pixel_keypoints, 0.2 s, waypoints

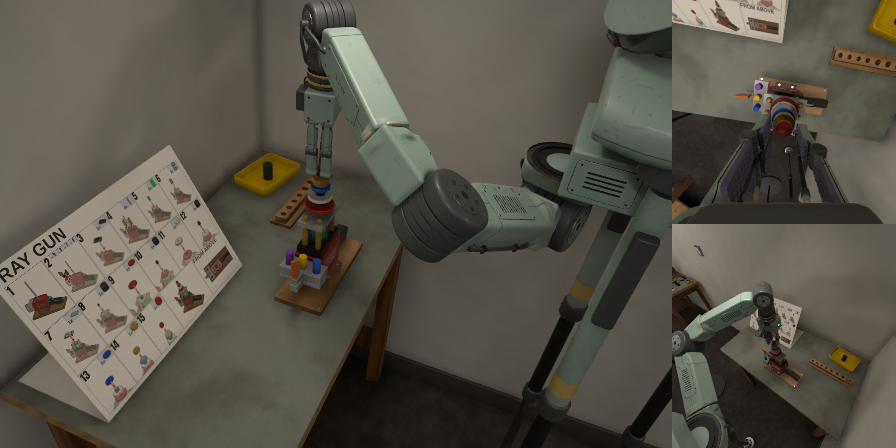R -26 -116 977, -6 79 61, 23 -58 78, 32. Base. Camera 1571, 6 -79 -61

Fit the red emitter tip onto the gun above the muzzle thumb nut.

R492299480485405479492382484 B500500500
